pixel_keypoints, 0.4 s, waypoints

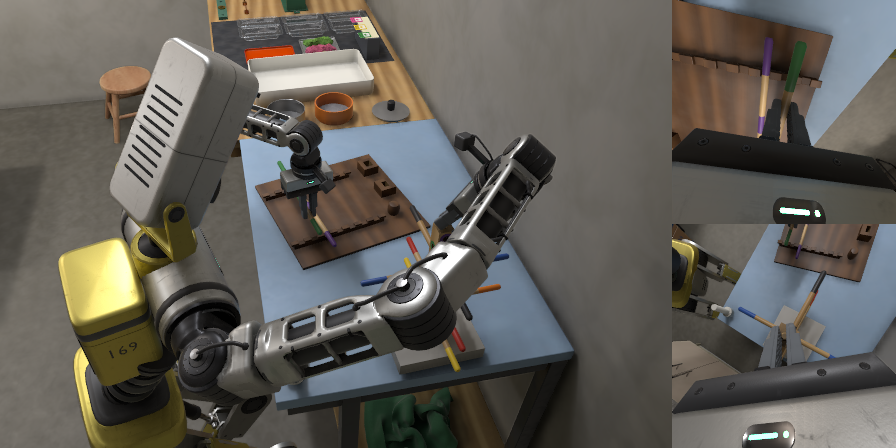R 190 -8 1029, -43 40 81, 59 -54 59, 8. L -65 -29 1393, 1 74 67, -92 26 -28, 10. Base. Camera 1005, 0 -74 -68

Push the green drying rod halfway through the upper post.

R650450506604501508610492503 L466400456467465462475463457 B500500500
